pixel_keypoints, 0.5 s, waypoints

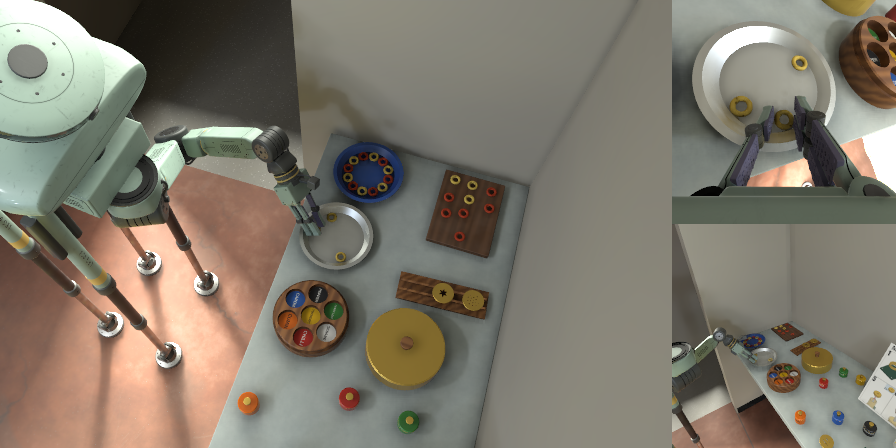R -53 2 1605, 43 79 44, -52 61 -59, 26. Base. Camera 1473, 1 -44 -90

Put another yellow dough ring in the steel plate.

R458443500484491501473509498 B500500500
